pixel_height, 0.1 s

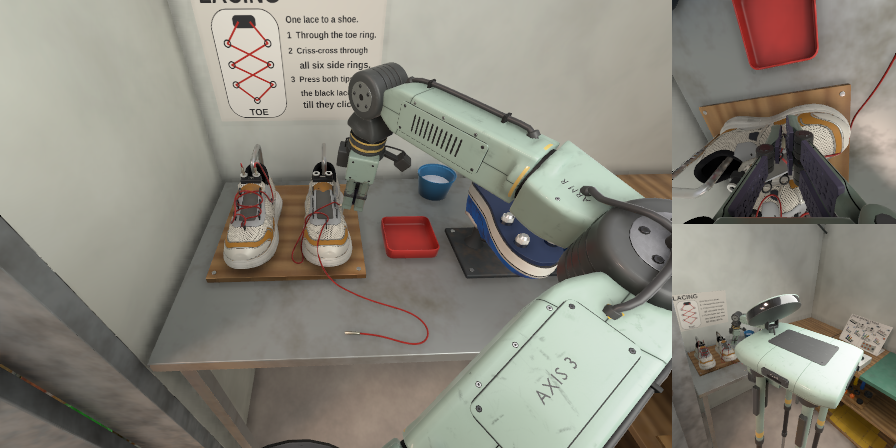R 38 386 514, -10 98 19, -16 17 -97, 5. Base. Head -17 41. Camera 516, 0 66 75, 100 0 0

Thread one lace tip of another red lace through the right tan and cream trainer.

R355207129495541488495 B500500500
